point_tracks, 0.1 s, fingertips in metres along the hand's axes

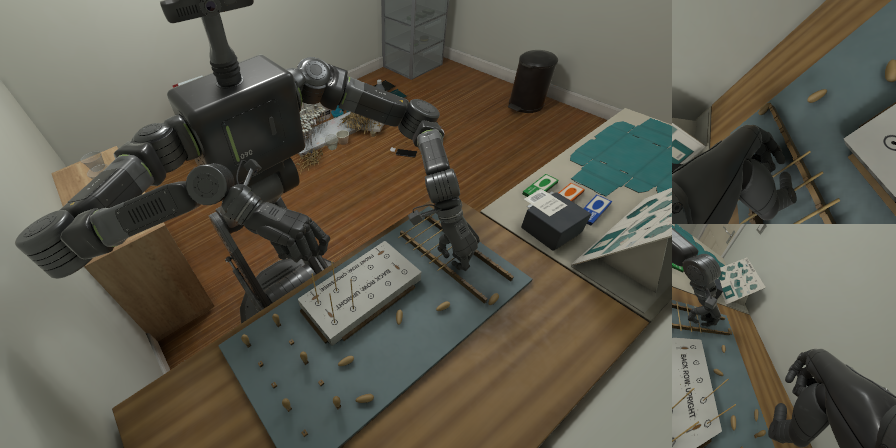R -55 66 747, 33 80 51, 90 -10 -43, 19, tips 16 23 106, 17 70 107, 6 44 74, -10 40 66, -21 39 59. L 303 98 1041, -1 58 82, -60 -65 46, 4, tips 17 -33 106, 18 -61 108, 6 -43 74, -10 -40 65, -21 -39 59. Base. Camera 878, -10 -68 -72
0: (281.2, 206.1, 0.686)
1: (297.7, 258.2, 0.756)
2: (315.3, 256.9, 0.739)
3 thumb: (0.016, 0.023, 0.106)
4 index: (0.017, 0.070, 0.107)
5 middle: (0.006, 0.044, 0.074)
6 ring: (-0.010, 0.040, 0.066)
7 little: (-0.021, 0.039, 0.059)
10: (461.3, 234.8, 0.944)
11: (445.8, 256.7, 1.047)
12: (452.5, 263.0, 1.036)
13 thumb: (0.017, -0.033, 0.106)
14 index: (0.018, -0.061, 0.108)
15 middle: (0.006, -0.043, 0.074)
16 ring: (-0.010, -0.040, 0.065)
17 little: (-0.021, -0.039, 0.059)
base: (0.000, 0.000, 0.000)

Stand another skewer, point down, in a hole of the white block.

0: (281.2, 206.0, 0.686)
1: (297.5, 258.1, 0.756)
2: (315.5, 256.9, 0.739)
4 index: (0.016, 0.070, 0.107)
6 ring: (-0.010, 0.040, 0.065)
10: (461.1, 236.1, 0.947)
11: (445.9, 258.1, 1.049)
12: (451.9, 263.9, 1.039)
13 thumb: (0.017, -0.035, 0.106)
14 index: (0.018, -0.060, 0.108)
17 little: (-0.021, -0.039, 0.060)
